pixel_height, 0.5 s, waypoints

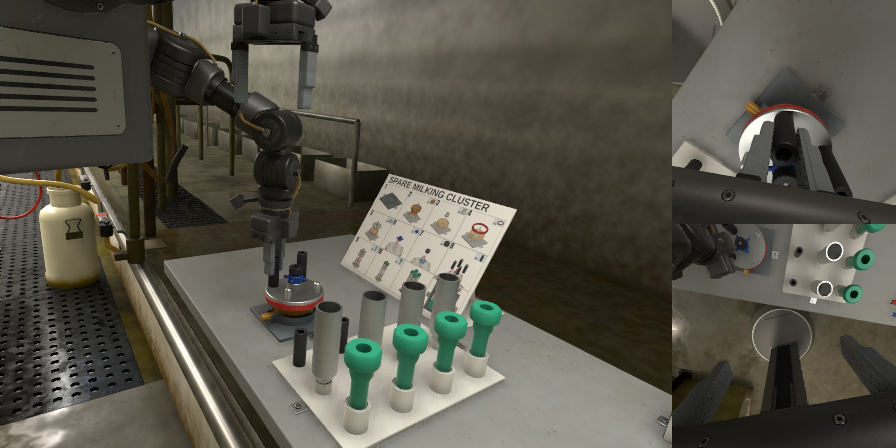R -93 7 638, 0 100 0, 84 0 -55, 110. L -106 354 839, 0 100 0, 45 0 89, 22. Base. Camera 460, 2 29 96, 100 -7 0

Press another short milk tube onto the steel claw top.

R280124415500521500460 L273266105500500500513 B500500500
